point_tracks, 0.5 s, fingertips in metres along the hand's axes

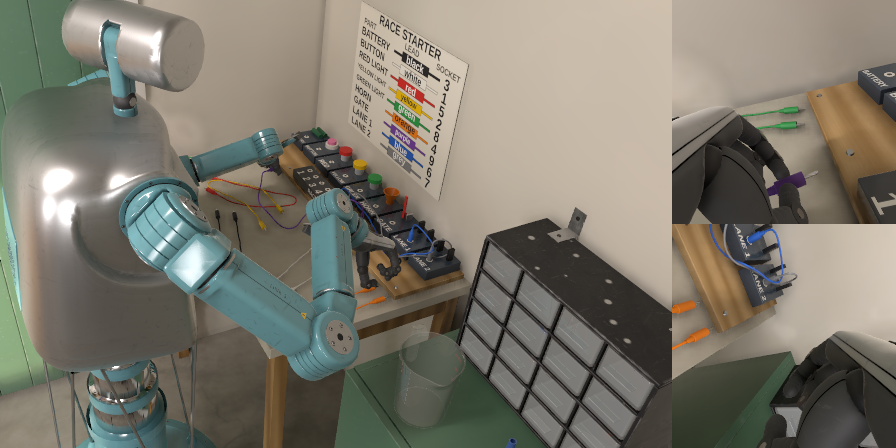R 96 126 1331, 18 95 26, 79 -29 54, 12, tips 18 28 107, 17 66 108, 6 44 75. L -177 -150 1830, 27 55 79, 67 48 -57, 1, tips 18 -35 106, 19 -56 108, 6 -45 63. Base. Camera 994, 9 -81 -58
0: (372.1, 229.3, 1.300)
1: (375.7, 287.0, 1.323)
2: (387.2, 281.7, 1.340)
3 thumb: (0.018, 0.028, 0.107)
4 index: (0.017, 0.066, 0.108)
5 middle: (0.006, 0.044, 0.075)
10: (256.9, 142.3, 1.735)
11: (274.9, 171.5, 1.824)
12: (270.4, 168.3, 1.835)
13 thumb: (0.018, -0.035, 0.106)
14 index: (0.019, -0.056, 0.108)
15 middle: (0.006, -0.045, 0.063)
base: (0.000, 0.000, 0.000)

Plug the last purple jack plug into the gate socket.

0: (372.0, 229.2, 1.300)
1: (375.6, 287.0, 1.323)
2: (387.1, 281.7, 1.340)
3 thumb: (0.017, 0.027, 0.106)
10: (281.2, 126.2, 1.661)
11: (287.6, 167.6, 1.726)
12: (286.8, 163.7, 1.741)
13 thumb: (0.019, -0.043, 0.101)
14 index: (0.021, -0.047, 0.103)
